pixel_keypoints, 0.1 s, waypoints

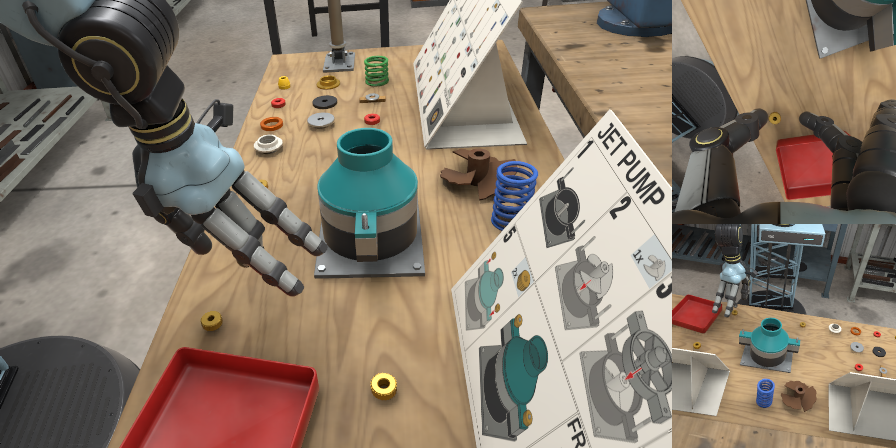R -144 28 659, 16 68 72, 89 21 -39, 42, tips 0 -34 176, 30 122 159, 0 31 178, -30 122 159. Base. Camera 536, -9 -78 -62

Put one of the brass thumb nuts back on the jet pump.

R346448510353552498399563506t500500501i500503497m500500500r500503497 B500500500
